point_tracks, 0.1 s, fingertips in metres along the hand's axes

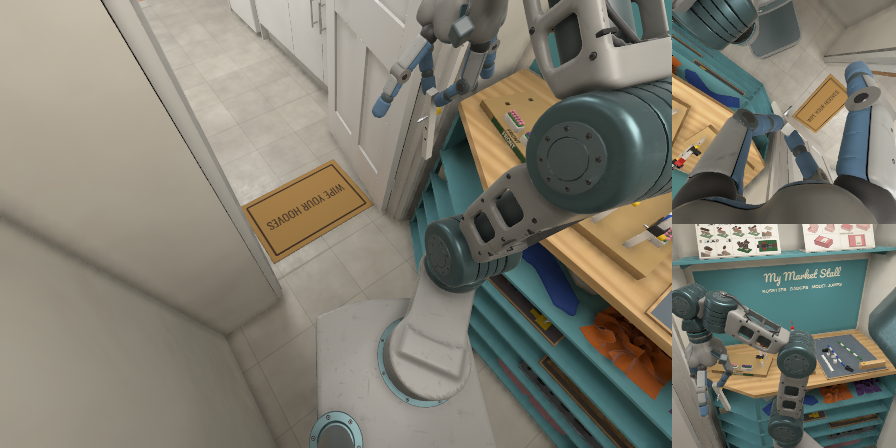R 159 -213 474, -1 50 87, -46 -77 44, 10, tips 0 -15 157, 104 0 152, 0 14 157, -104 0 152. Base. Camera 673, 0 -50 -87
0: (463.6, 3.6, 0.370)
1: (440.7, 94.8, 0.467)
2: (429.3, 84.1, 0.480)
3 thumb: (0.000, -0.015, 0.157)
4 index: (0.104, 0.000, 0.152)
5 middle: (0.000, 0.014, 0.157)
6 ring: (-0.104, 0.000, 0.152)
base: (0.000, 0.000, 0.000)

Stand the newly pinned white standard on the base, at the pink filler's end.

0: (463.6, 3.6, 0.369)
1: (438.8, 93.0, 0.469)
2: (431.2, 85.9, 0.478)
3 thumb: (0.000, -0.011, 0.155)
5 middle: (0.000, 0.008, 0.154)
base: (0.033, -0.002, -0.117)
